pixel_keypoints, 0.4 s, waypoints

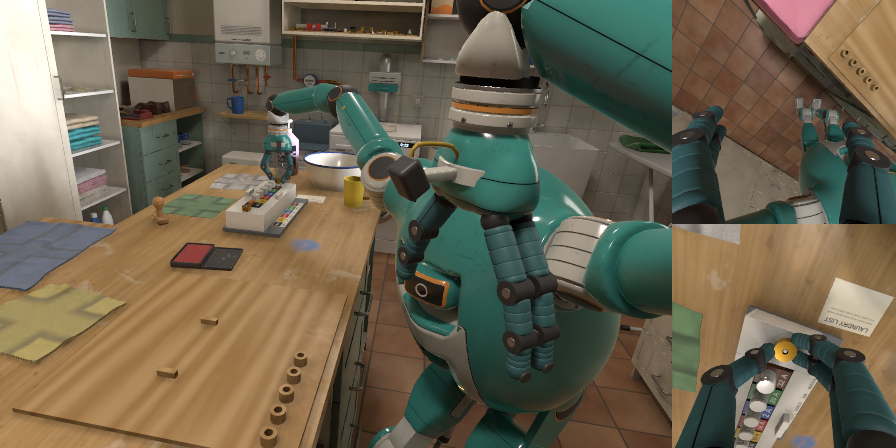R -193 -152 1467, -5 93 36, 98 -3 22, 16, tips 0 -17 146, 12 16 146, -12 15 146. L 104 67 372, -5 93 36, -46 -35 82, 126, tips 0 75 145, 12 -74 147, -12 -74 147. Base. Camera 485, 5 -93 -36

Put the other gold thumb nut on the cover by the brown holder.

R441377501439431505445432496t500510497i500493498m500493498 L646409500570562500692693500 B500500500
